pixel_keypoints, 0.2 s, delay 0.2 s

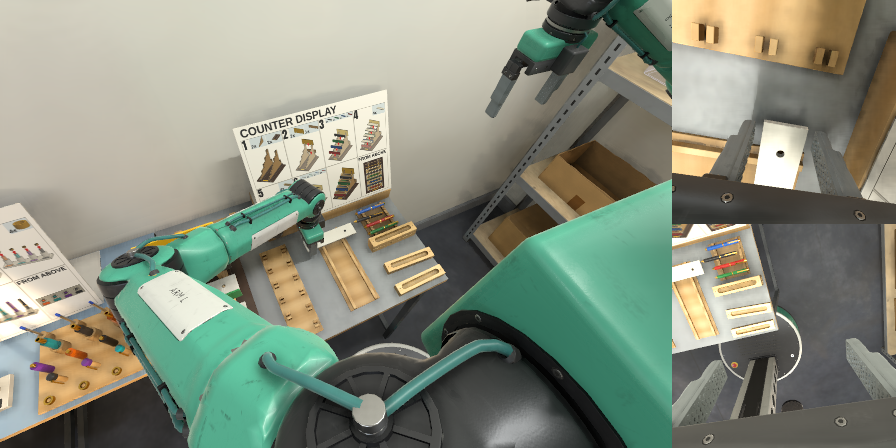R 336 -224 558, -5 55 83, 92 -30 25, 110. L -80 56 883, -4 55 83, -45 -75 48, 52. Base. Camera 1580, 5 -55 -83

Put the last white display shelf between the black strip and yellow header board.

R724213500653328500707307500 L470493501468517497476540506 B500500500
